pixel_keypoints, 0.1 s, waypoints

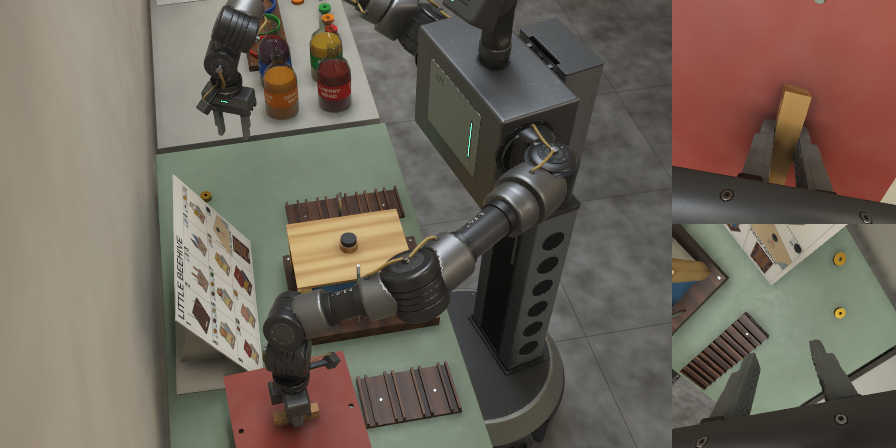R -235 -213 1977, 3 68 73, -96 -20 22, 50. L -79 378 1704, 3 68 73, 24 70 -67, 20. Base. Camera 2382, -3 -68 -73

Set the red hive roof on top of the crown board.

R392298500412365500385357500 L461642476469703482463692474 B501500499
